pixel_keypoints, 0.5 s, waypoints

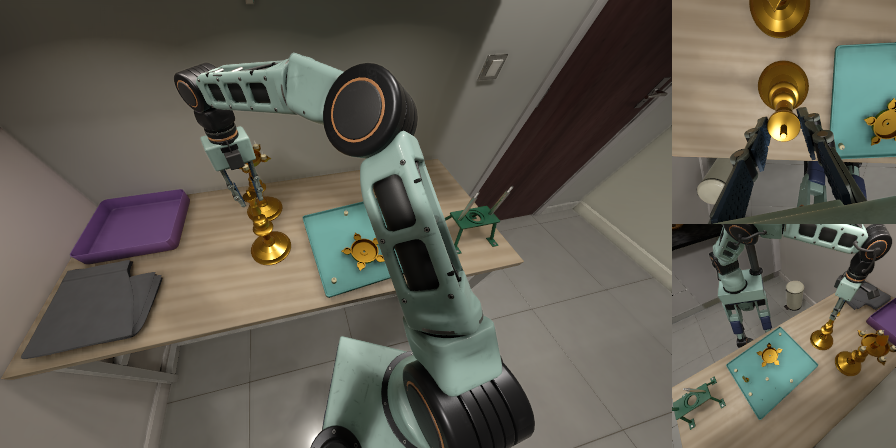R -246 -80 637, 1 62 78, 86 -40 31, 38. Base. Camera 1504, 0 -62 -78

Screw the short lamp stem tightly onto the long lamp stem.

R398406507405463508422454504
